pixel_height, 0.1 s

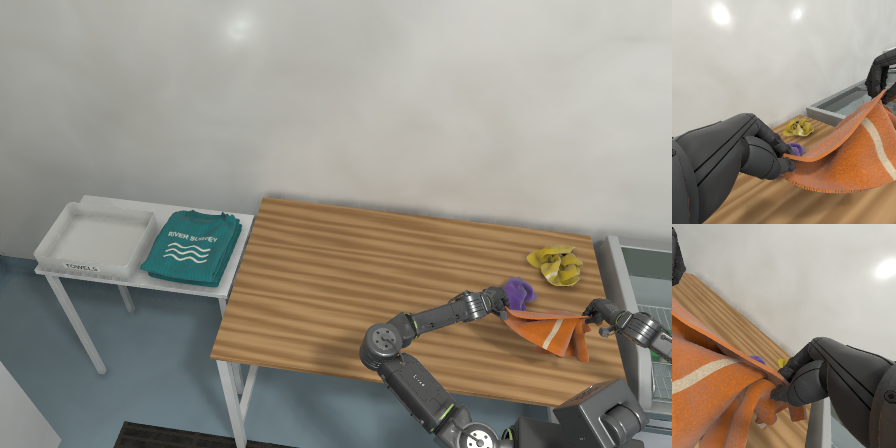R 776 1333 931, -19 95 25, -5 -26 96, 2, tips 11 28 106, 18 43 106, 2 42 106, -11 39 103, -24 40 92. L 542 1335 960, 55 84 2, -36 26 -90, 0, tips 12 -34 105, 19 -43 106, 4 -43 106, -11 -38 102, -24 -40 92. Base. Camera 1651, 2 72 69, 100 -3 0

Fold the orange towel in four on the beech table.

R589310348500500500498t506538480i497479489m503489495r500499500l500500500 L507301345t505467481i496520490m500510494r500499500l500499500
